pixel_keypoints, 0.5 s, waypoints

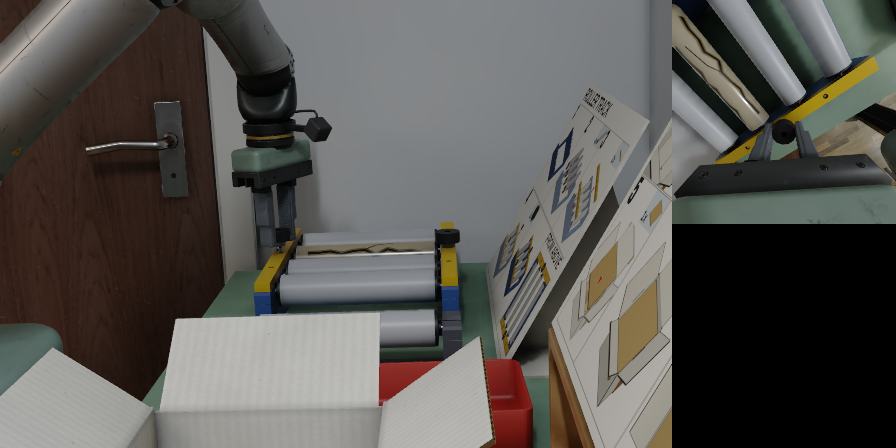R -77 14 1387, 7 98 21, -59 21 -78, 30. Camera 400, -6 -98 -21

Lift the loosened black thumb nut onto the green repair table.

R434354487447487479435492497
